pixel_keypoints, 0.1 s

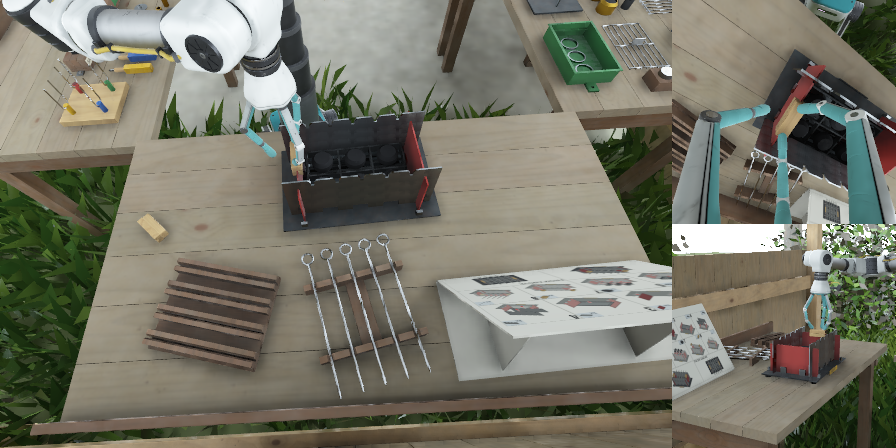R -99 -152 692, 6 45 89, 99 -13 0, 49, tips 0 -31 200, 27 14 197, -28 13 198. Base. Camera 697, -4 -45 -89

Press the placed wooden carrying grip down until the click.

R440340541435404535469398536i500502502m501504502 B500500500
